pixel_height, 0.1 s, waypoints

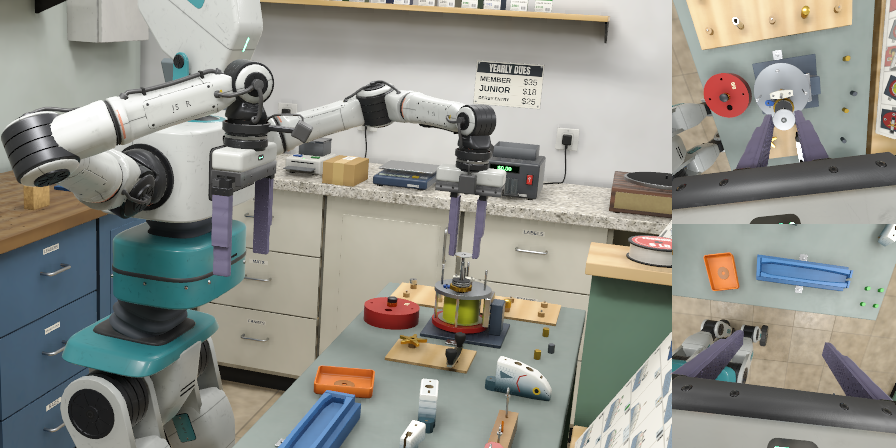R -119 383 1358, 0 100 0, -33 0 -94, 128. L 281 475 1809, 0 100 0, 95 0 -31, 35. Base. Camera 654, 1 23 97, 100 -5 0

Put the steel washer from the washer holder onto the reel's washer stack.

R241255271501500500500 L463259159500501500497 B500500500
